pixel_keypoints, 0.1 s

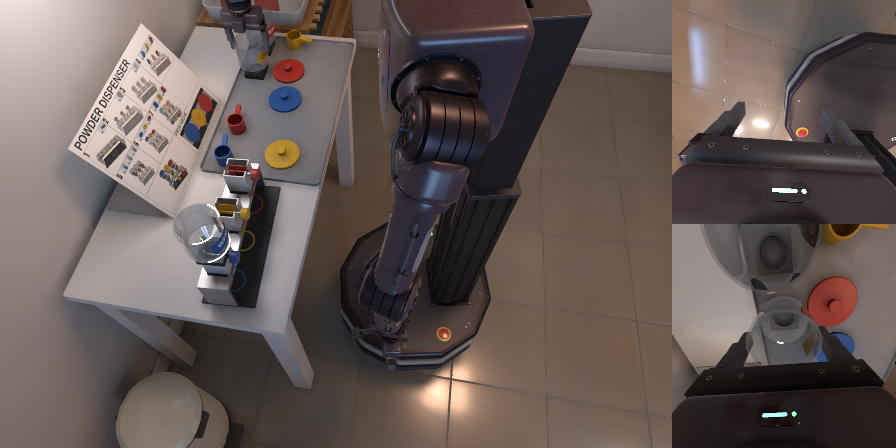R -254 -528 1415, 6 50 86, 98 14 -15, 93. L 148 338 1338, 6 50 86, -2 -87 50, 110. Base. Camera 1807, -6 -50 -87

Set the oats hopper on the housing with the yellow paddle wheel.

R404179500403231497426234502 L553659500550645500553714500 B500500500
